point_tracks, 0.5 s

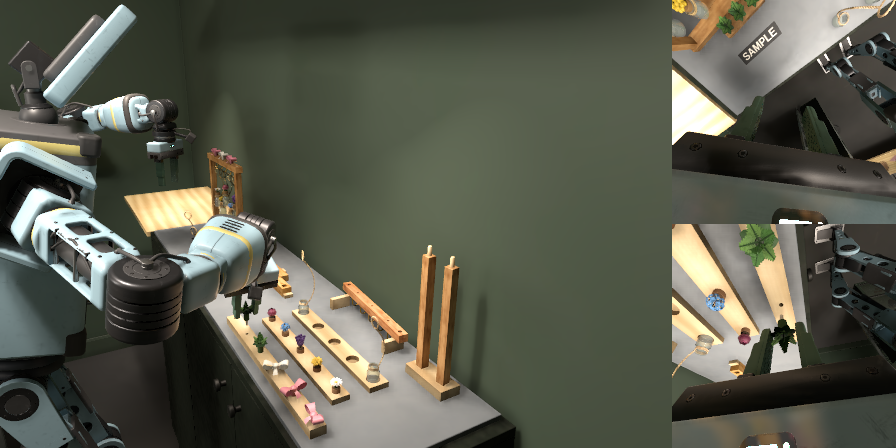R -193 183 1094, -17 79 58, -88 15 -46, 29. L -516 -135 1579, -1 96 30, -35 27 -90, 51. Base. Camera 602, 1 -95 -31
0: (248.8, 267.0, 1.023)
1: (255.7, 306.2, 1.105)
2: (233.6, 311.4, 1.082)
10: (164.0, 140.2, 1.543)
11: (159.9, 181.5, 1.547)
12: (174.7, 177.0, 1.610)
base: (0.000, 0.000, 0.000)

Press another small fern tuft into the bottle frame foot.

0: (251.9, 241.6, 1.130)
1: (251.9, 280.3, 1.204)
2: (243.8, 282.0, 1.195)
10: (164.1, 140.3, 1.544)
11: (160.1, 181.6, 1.547)
12: (174.8, 177.1, 1.610)
